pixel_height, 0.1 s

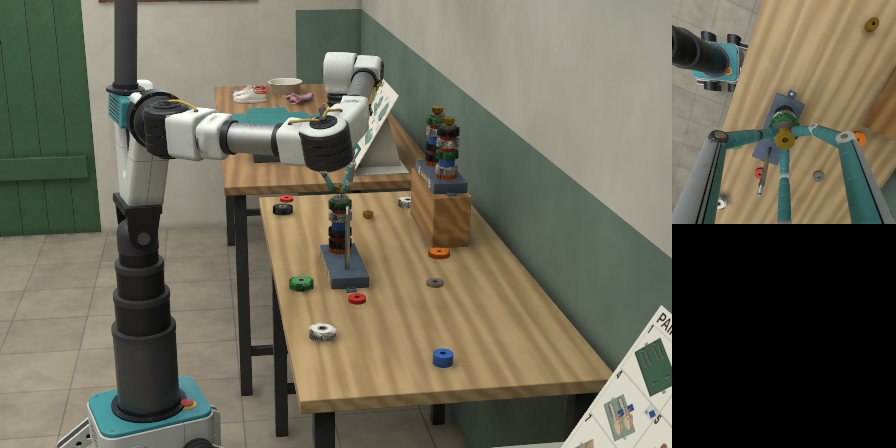R 9 719 2228, 0 100 0, 100 0 0, 23, tips 0 -17 199, 16 9 199, -16 10 199. Base. Camera 917, 0 34 94, 100 0 0

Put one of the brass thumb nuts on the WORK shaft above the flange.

R339189191500500500485t500514496i481490492m519490493 B500500500
